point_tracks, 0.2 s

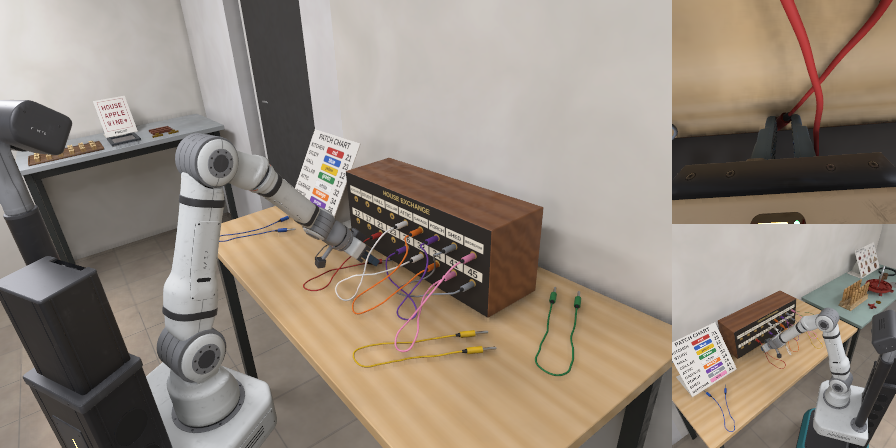R 104 103 1307, 66 47 59, -49 -31 81, 17. Base. Camera 682, -11 -90 -43
0: (344.0, 240.2, 1.237)
1: (374.7, 261.1, 1.292)
2: (367.6, 256.3, 1.322)
base: (0.000, 0.000, 0.000)

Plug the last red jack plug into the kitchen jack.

0: (343.9, 240.6, 1.236)
1: (372.8, 260.3, 1.299)
2: (368.9, 257.7, 1.315)
